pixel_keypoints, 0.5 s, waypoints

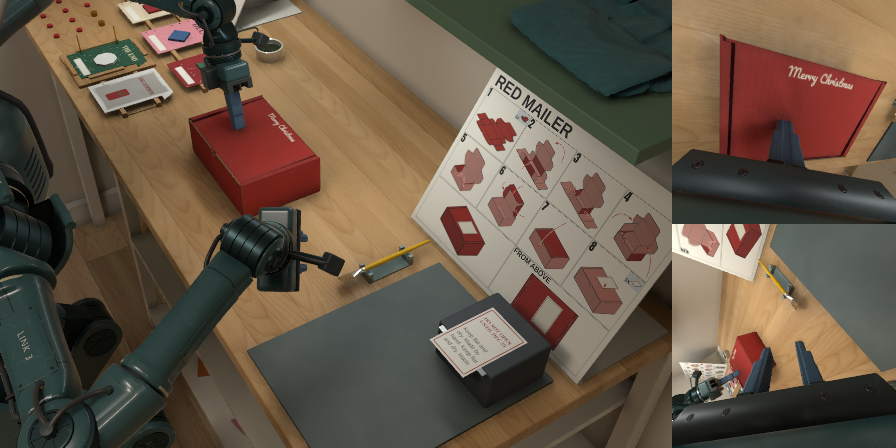R -54 42 1162, 23 7 97, -2 100 -7, 32. L -182 -189 1478, 14 88 46, 48 34 -81, 0. Base. Camera 965, 0 -73 -68

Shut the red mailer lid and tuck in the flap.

R480676446525613433516663451 L389256502404352502400348502 B500500500
